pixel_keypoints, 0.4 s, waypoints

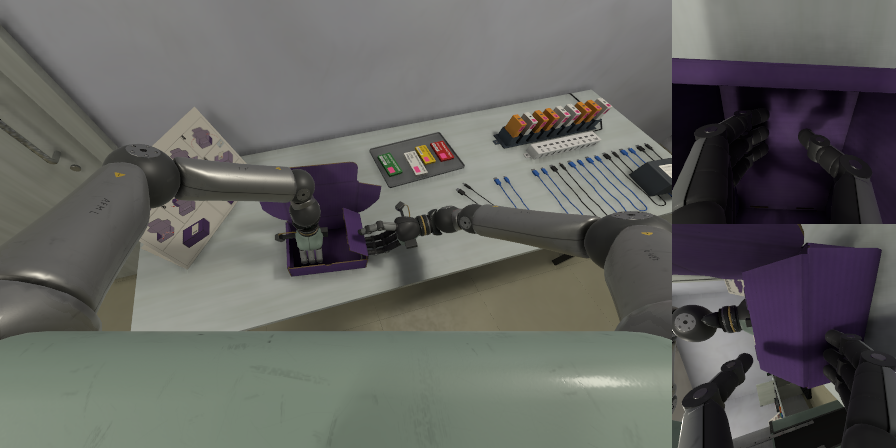R 92 42 772, -96 23 17, 26 45 85, 82, tips 0 -46 146, 23 55 147, 0 54 147, -23 55 147. L -77 85 852, 0 50 86, -9 -86 50, 33, tips 0 26 145, 23 -25 147, 0 -25 147, -23 -25 147. Base. Head 0 60. Camera 801, 0 -50 -87

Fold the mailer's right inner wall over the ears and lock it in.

R569506501526511516531528490t500512499i500488500m500488500r500488500 L472513510475527511476553504t500508502i500501500m500500500r500498501 B500500500 E501499
